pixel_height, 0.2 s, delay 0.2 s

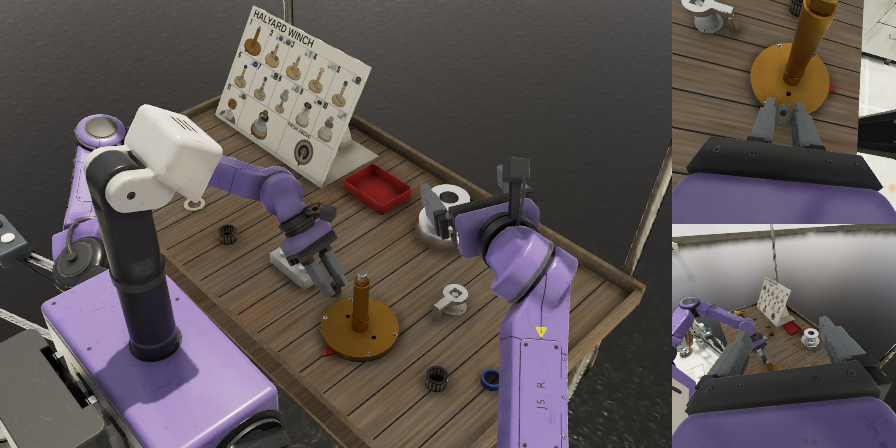R 175 593 742, -19 20 96, 97 -13 22, 94. L 5 1010 963, 50 72 -48, -69 0 -72, 26. Base. Camera 1070, 1 66 75, 100 -1 0

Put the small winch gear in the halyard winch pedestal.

R465187477 L336293050500507500474 B500500500
